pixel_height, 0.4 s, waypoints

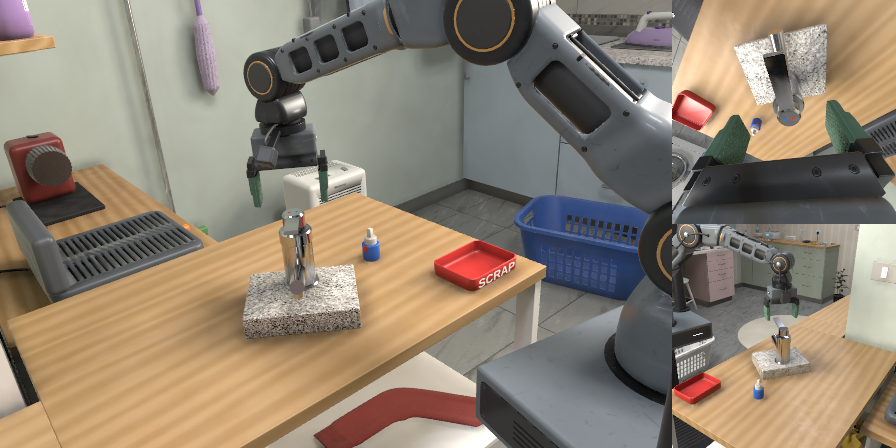R -99 327 845, 0 100 0, -100 0 -3, 94. Camera 546, -3 42 91, 100 8 0

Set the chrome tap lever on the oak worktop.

R293216166500499499470
